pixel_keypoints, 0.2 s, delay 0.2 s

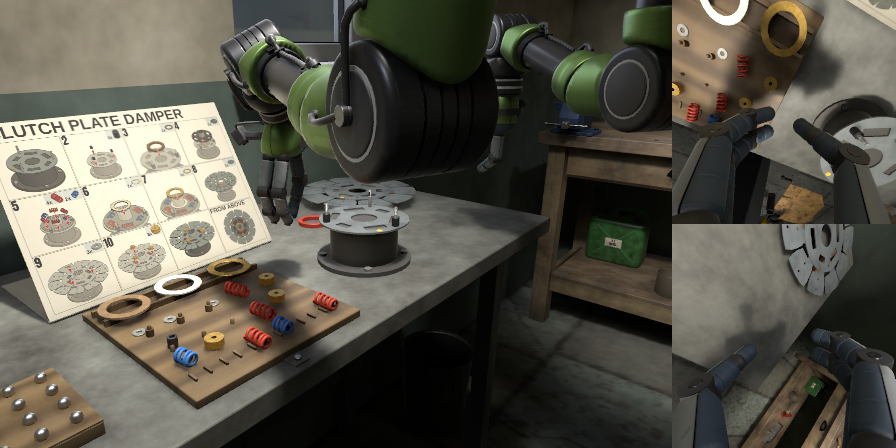R 287 -148 1048, -15 56 81, -21 -82 53, 60, tips 0 -39 145, 12 38 146, -12 38 146. L -76 -20 790, 0 96 28, 37 -26 89, 20, tips 0 19 145, 12 -18 146, -12 -19 147. Base. Camera 347, -1 -95 -32

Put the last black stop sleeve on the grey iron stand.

R662326500646415499630367502t500500499i500500500m500500500 L395418390404536404398553389t500499500i500500500m500500500 B500500500
